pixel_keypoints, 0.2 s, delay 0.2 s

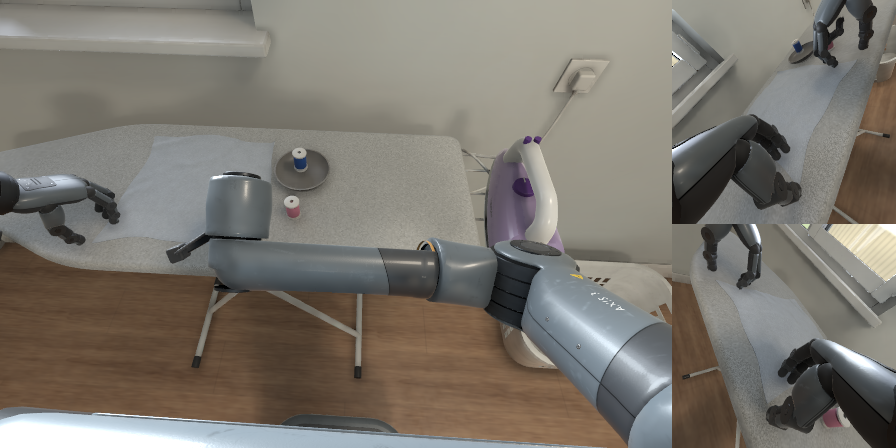R -171 24 613, 3 58 81, -47 -71 52, 43, tips 17 17 124, 26 77 125, 6 77 125, -13 40 67. L -433 4 622, -2 58 81, -58 66 -49, 44, tips 17 -17 124, 26 -77 125, 6 -77 125, -15 -77 121. Camera 1432, 0 -56 -83

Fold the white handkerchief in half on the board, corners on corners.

R385464528411546525399508523t500500500i500500500m500500500r500500500 L222446527246530522280492525t499500500i500500500m500500500r500500500
